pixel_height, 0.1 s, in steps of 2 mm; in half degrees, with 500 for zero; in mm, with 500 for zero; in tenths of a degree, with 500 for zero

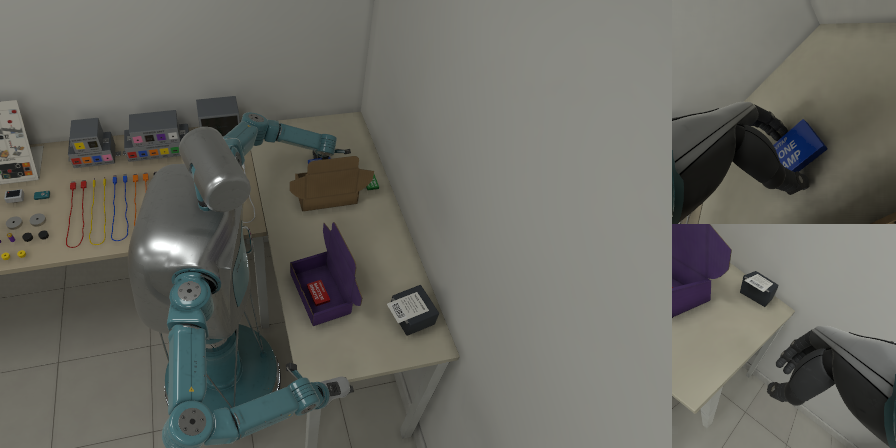R 77 1466 588, -7 98 20, 95 0 32, 26, tips 15 27 124, 21 67 125, 4 68 125. L 33 1571 1592, 0 100 0, 29 0 -96, 70, tips 15 -4 124, 21 -89 126, 4 -89 125. Base. Camera 2387, 5 78 63, 100 -6 0

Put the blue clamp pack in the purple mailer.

R331392461500500500501t500500500i500500500m500500500 L320162408500500500495t500495500i500503500m500505500 B500500500
